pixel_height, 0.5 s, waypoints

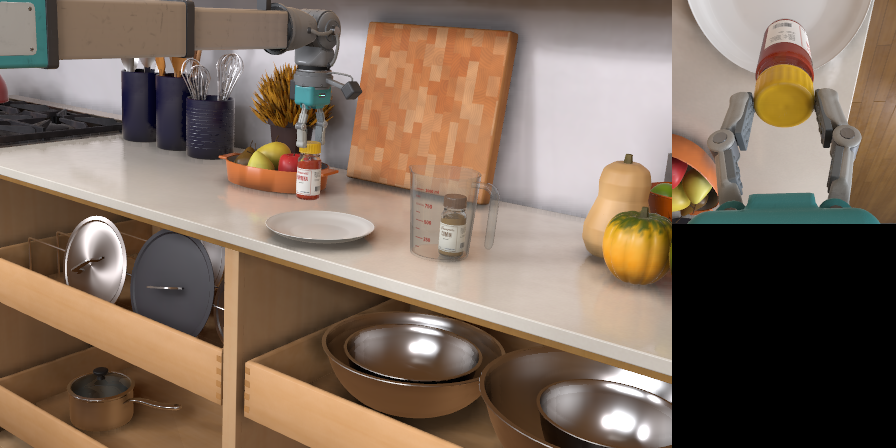R -33 246 1472, 0 100 -1, -62 0 -78, 38. Camera 417, 1 26 97, 100 -5 0

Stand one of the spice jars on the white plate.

R309171113501500500491
